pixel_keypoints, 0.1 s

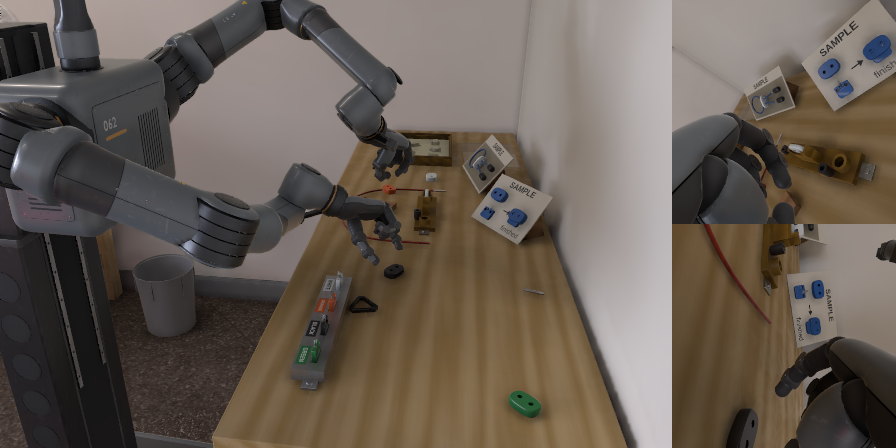R 104 52 1218, 52 85 -8, 73 -40 56, 39, tips 17 8 123, 27 84 125, 6 44 75, -13 40 67. L 122 -105 1324, -3 78 62, -71 42 -57, 3, tips 17 -32 108, 25 -60 109, 6 -44 74, -13 -40 67. Base. Camera 592, -2 -91 -40

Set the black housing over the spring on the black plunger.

R520464500542546502558529499t500502500i500499500m500500500r500499500 L559356500551430502556426499t500499500i500500500m500500500r500500500 B500500500
